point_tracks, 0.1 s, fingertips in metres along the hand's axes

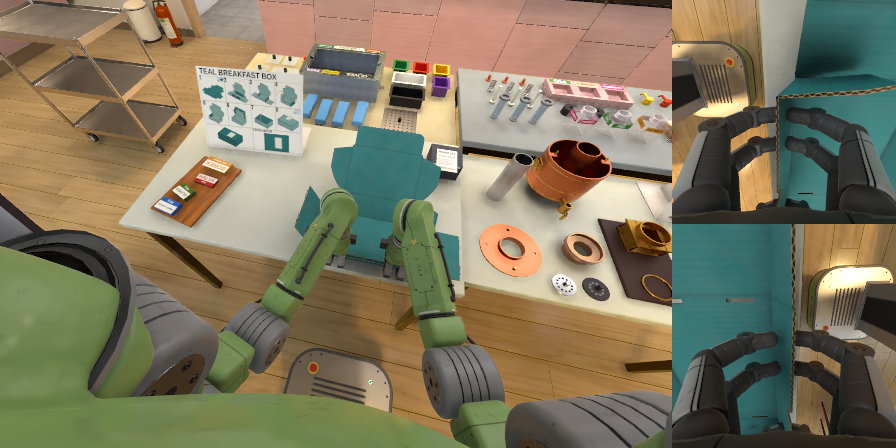R 169 127 777, -1 56 83, -21 81 -55, 9, tips 19 -13 129, 18 13 132, -18 12 130, -18 -12 130. L 8 95 797, 1 52 85, 23 -83 50, 1, tips 18 9 131, 18 -9 131, -18 -9 131, -18 9 132. Base. Camera 1553, 0 -53 -85
0: (399.6, 245.7, 0.678)
1: (391.4, 260.8, 0.785)
2: (390.5, 269.5, 0.769)
3 thumb: (0.019, -0.013, 0.129)
4 index: (0.018, 0.013, 0.132)
5 middle: (-0.018, 0.012, 0.130)
6 ring: (-0.018, -0.012, 0.130)
10: (337.6, 235.2, 0.695)
11: (338.4, 250.8, 0.802)
12: (336.8, 256.9, 0.792)
13 thumb: (0.018, 0.009, 0.131)
14 index: (0.018, -0.009, 0.131)
15 middle: (-0.018, -0.009, 0.131)
16 ring: (-0.018, 0.009, 0.132)
base: (0.000, 0.000, 0.000)

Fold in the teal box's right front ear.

0: (400.5, 244.6, 0.671)
1: (392.5, 255.6, 0.786)
2: (390.7, 273.0, 0.755)
3 thumb: (0.019, -0.029, 0.132)
4 index: (0.018, 0.029, 0.131)
5 middle: (-0.018, 0.028, 0.131)
6 ring: (-0.018, -0.029, 0.130)
10: (337.6, 235.3, 0.694)
11: (338.3, 251.0, 0.802)
12: (336.8, 256.7, 0.792)
13 thumb: (0.018, 0.005, 0.128)
14 index: (0.018, -0.004, 0.127)
15 middle: (-0.018, -0.003, 0.127)
16 ring: (-0.018, 0.002, 0.127)
